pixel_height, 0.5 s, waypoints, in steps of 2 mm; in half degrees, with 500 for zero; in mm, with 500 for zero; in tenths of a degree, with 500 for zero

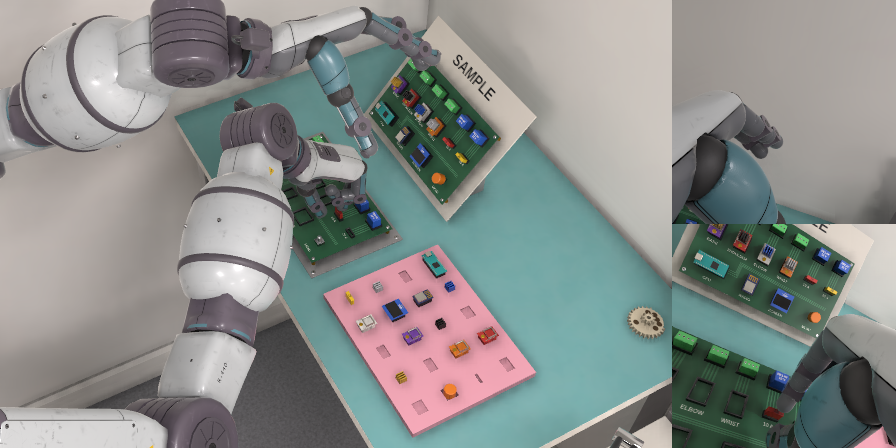R -4 1111 961, -1 100 3, 95 0 32, 5, tips 22 40 153, 23 77 155, 9 54 92. L 71 722 792, 70 66 -26, -51 21 -84, 119, tips 21 14 152, 30 -130 154, 6 -130 154. Base. Camera 1988, 0 77 64, 100 0 0

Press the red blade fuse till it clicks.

R328212429500500500501t500500500i500501500m500500500 L394097633t500500500i500500500m500500500 B501500500
